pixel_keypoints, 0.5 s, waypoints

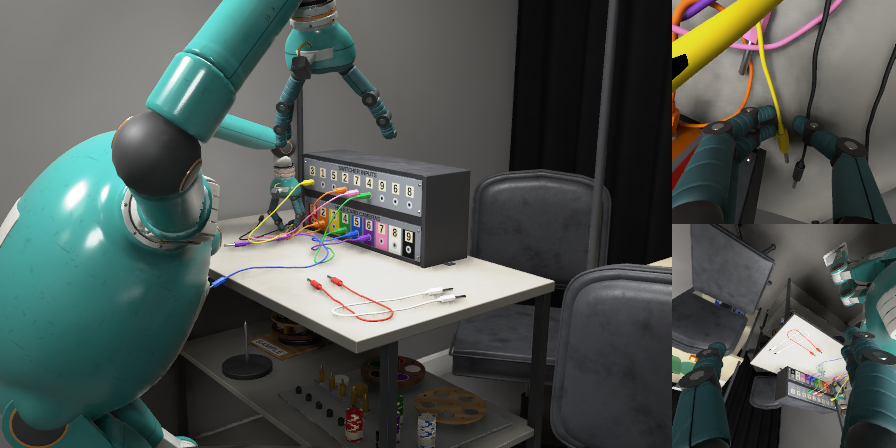R -3 -126 956, 16 84 52, -96 1 28, 126, tips 0 -75 146, 12 74 147, -12 74 147. L -139 7 2023, 3 95 30, -93 -8 36, 17, tips 0 18 146, 12 -17 147, -12 -16 146. Base. Camera 490, 0 -97 -23

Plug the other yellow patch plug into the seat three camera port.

R482231500 L450440503445500505459502502t500502500i500498500m500497500 B500500500
